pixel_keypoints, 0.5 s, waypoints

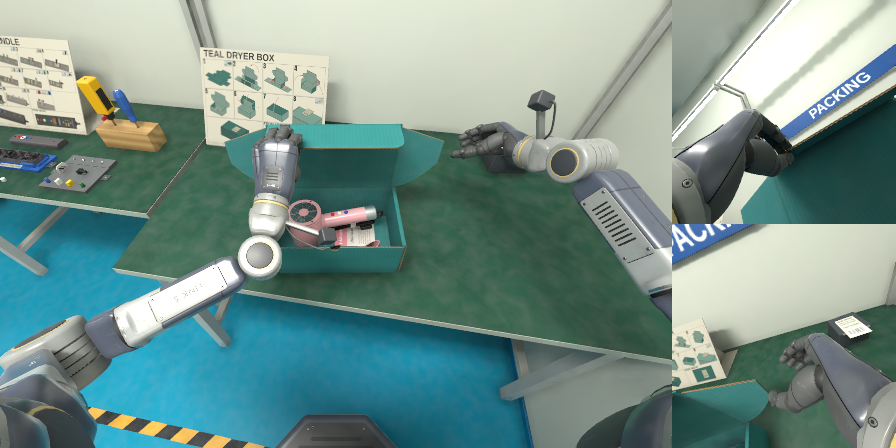R 279 -173 657, -71 5 70, 50 -66 56, 48, tips 15 16 125, 21 78 126, 4 79 125, -12 79 122, -27 81 109. L -76 -155 573, 12 -59 80, -3 80 59, 1, tips 14 -38 125, 19 -54 125, 4 -54 125, -13 -53 122, -28 -50 109. Base. Head 0 50. Camera 634, 0 -64 -77

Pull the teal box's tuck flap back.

R686361500619396497628370503t500500500i500500500m500500500r500501500l500500500 L428350358452383424452328414t500521500i501476499m500479500r501477500l500474500 B500500500 E499500
